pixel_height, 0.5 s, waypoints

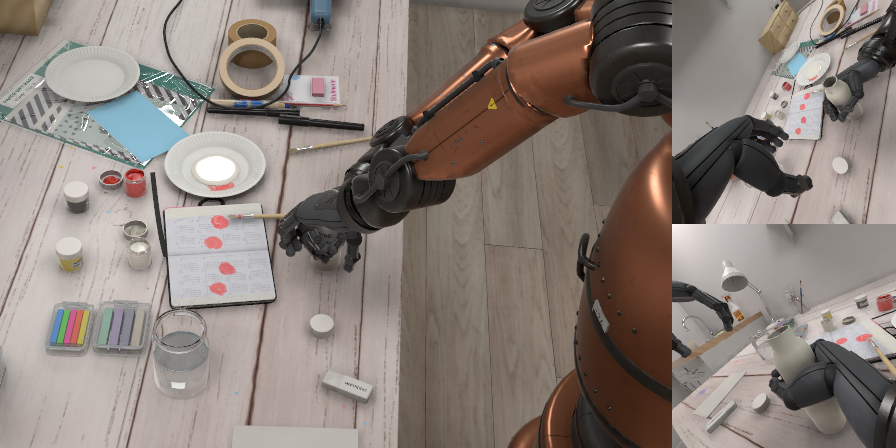R 57 1045 1041, 2 19 -98, -100 0 -2, 0, tips 15 33 101, 18 46 104, 5 36 100, -11 42 100. L 48 954 946, 0 100 1, 84 0 -55, 55, tips 13 -6 104, 18 -73 105, 4 -73 105, -11 -73 102. Camera 1111, 4 69 72, 100 -6 0

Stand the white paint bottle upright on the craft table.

R327249065501501499572t498463504i500536501m501541505r500538503 L323251157499500500501t500500500i500499500m500500500r500501500
